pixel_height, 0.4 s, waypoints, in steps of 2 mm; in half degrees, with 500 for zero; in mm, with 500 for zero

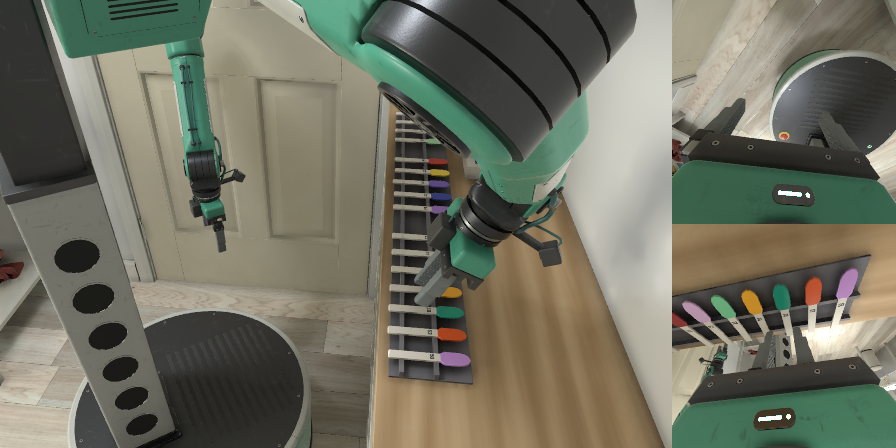R 127 518 518, -41 91 6, -11 1 -99, 27. L -308 886 1077, 0 100 0, 47 0 -88, 110. Camera 1412, 1 62 78, 100 -1 0

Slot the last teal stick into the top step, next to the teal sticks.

R423295443500499506500 L213233263500500500500
